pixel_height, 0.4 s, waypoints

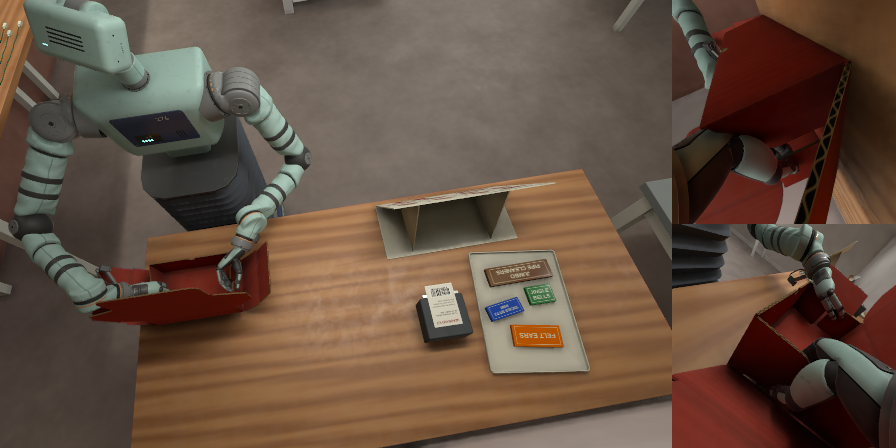R -572 1037 282, -3 98 18, 99 0 15, 0, tips 12 32 103, 16 41 103, 2 43 105. L -336 995 276, 25 40 -88, 94 13 32, 0, tips 13 -33 104, 18 -42 105, 1 -45 107. Base. Camera 1053, -4 90 43, 100 4 0

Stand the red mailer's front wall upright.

R162290008500500500500t500499500i500502500m500502500 L234288054498499499500t508471485i498520489m503510495 B500500500
